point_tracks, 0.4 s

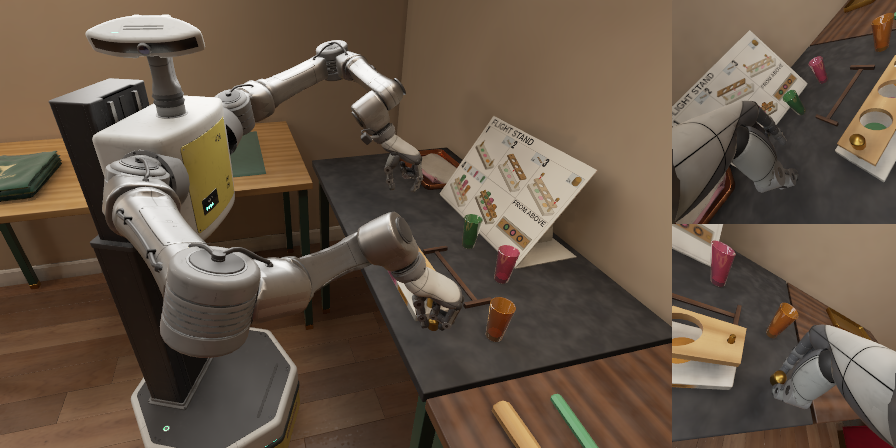R 198 200 818, 0 84 54, 98 11 -16, 7, tips 16 34 134, 17 66 135, 7 48 69, -11 46 61. L 189 -105 1145, 0 84 54, -98 -9 15, 26, tips 14 -21 134, 17 -80 135, 7 -47 80, -11 -43 71. Base. Camera 670, 0 -84 -54
0: (441.8, 276.1, 0.753)
1: (426.3, 321.0, 0.821)
2: (440.1, 323.0, 0.816)
3: (0.016, 0.034, 0.134)
4: (0.017, 0.066, 0.135)
5: (0.007, 0.048, 0.069)
6: (-0.011, 0.046, 0.061)
10: (406.0, 145.5, 1.081)
11: (393.9, 185.1, 1.149)
12: (410.3, 186.4, 1.142)
13: (0.014, -0.021, 0.134)
14: (0.017, -0.080, 0.135)
15: (0.007, -0.047, 0.080)
16: (-0.011, -0.043, 0.071)
base: (0.000, 0.000, 0.000)

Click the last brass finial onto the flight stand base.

0: (445.9, 235.5, 0.784)
1: (431.0, 280.5, 0.855)
2: (440.7, 282.0, 0.852)
3: (0.015, 0.042, 0.132)
4: (0.018, 0.058, 0.133)
6: (-0.011, 0.045, 0.062)
10: (406.0, 145.4, 1.081)
11: (393.9, 185.0, 1.149)
12: (410.3, 186.3, 1.142)
14: (0.017, -0.079, 0.135)
